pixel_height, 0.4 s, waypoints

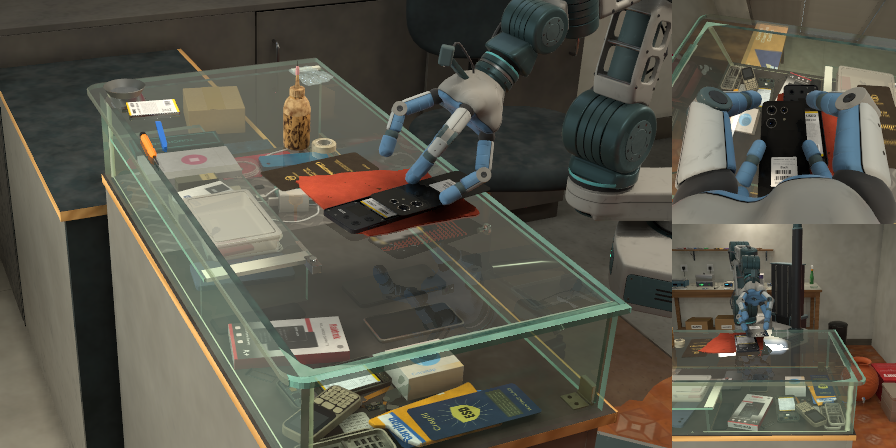R 134 642 1416, -60 69 -40, 0 50 86, 86, tips 0 -52 157, 52 0 158, 0 53 157, -53 0 157. Camera 717, 1 46 89, 100 -3 0

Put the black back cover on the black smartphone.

R418168073500500500499t500500500i500500500m500499500r501500500
